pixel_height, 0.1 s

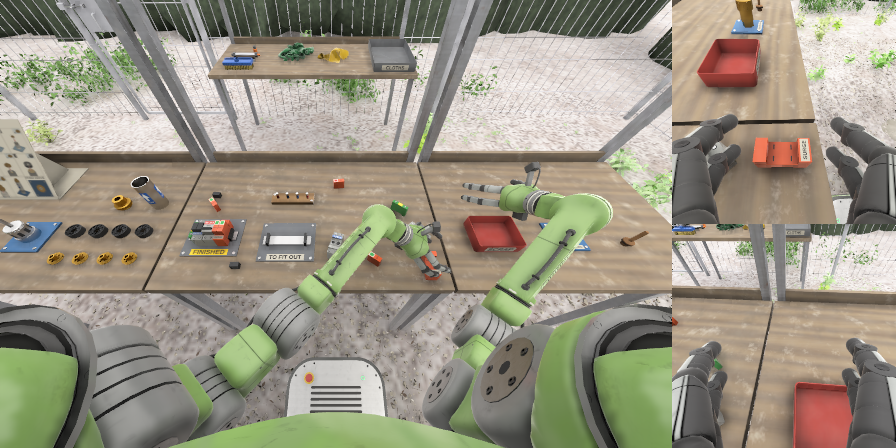R 463 504 484, -7 58 81, 100 0 9, 126, tips 18 -74 147, 18 74 147, -18 74 147, -18 -74 147. L 302 615 327, 79 61 -4, -5 0 -100, 97, tips 18 56 146, 18 -57 147, -18 -57 147, -18 57 147. Base. Head 0 54. Camera 717, 0 81 58, 100 0 0

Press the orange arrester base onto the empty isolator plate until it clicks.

R489189213m500500500 L435254094500500500501i500500500m500500500r500500500 B500500500
